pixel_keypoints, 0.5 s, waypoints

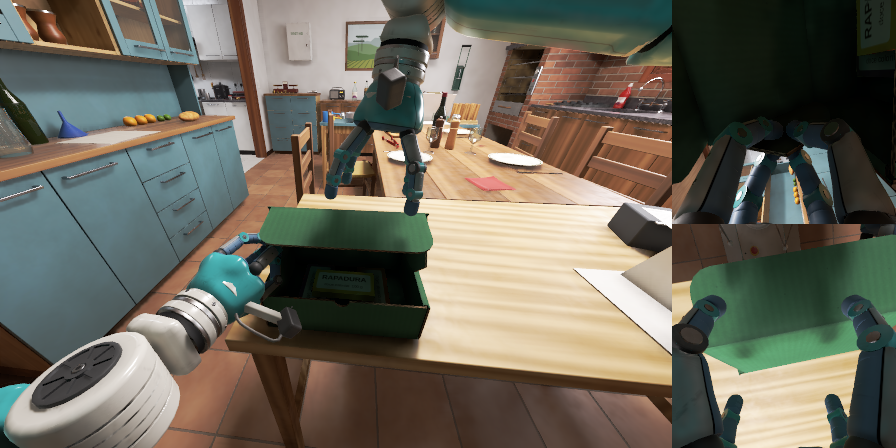R 52 -48 310, -14 91 39, -51 -40 76, 122, tips 0 -67 123, 67 0 124, 0 68 124, -68 0 123. L -101 35 343, 29 -43 86, 55 80 22, 6, tips 0 12 122, 10 0 122, 0 -7 122, -5 0 123. Base. Head 5 32. Camera 1108, 0 -85 -53

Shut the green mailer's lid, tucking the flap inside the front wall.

R496337576534490502466467502t500500500i500500500m500500500r500500500 L374620505438543504429528509t499488493i491501495m496524482r522500484 B501500500 E501500
